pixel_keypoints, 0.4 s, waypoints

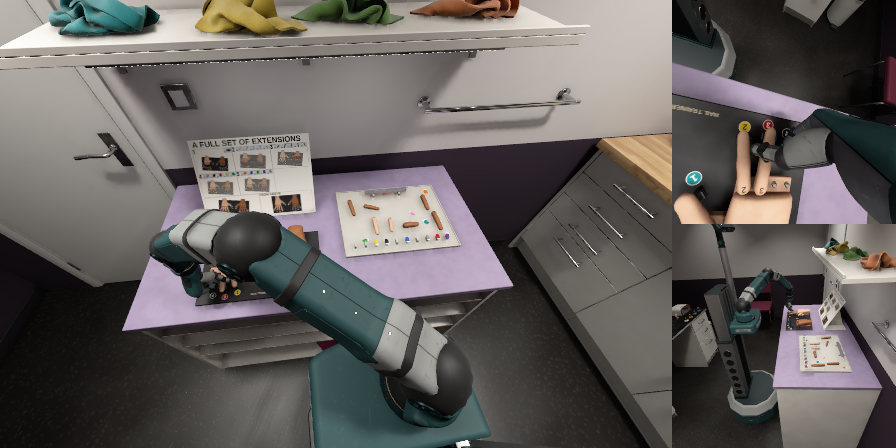R -373 172 796, 20 5 98, -35 93 3, 0, tips 51 37 121, 21 48 121, 6 40 64. Base. Head -9 52. Camera 781, 0 -62 -78

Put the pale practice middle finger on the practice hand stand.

R351592500t506501498i500499500m500500500 B500500500 E501500
